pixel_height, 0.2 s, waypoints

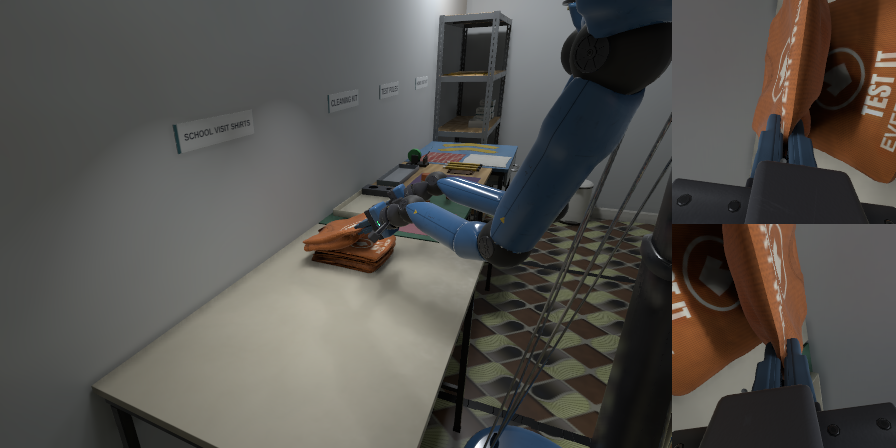R 121 482 1277, -80 52 30, -47 -85 23, 7. L 60 481 1149, -58 49 65, 46 86 -23, 8. Base. Camera 619, -1 37 93, 100 3 0

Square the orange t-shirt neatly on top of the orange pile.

R384220111503500504498 L369236112502500504496 B501500500
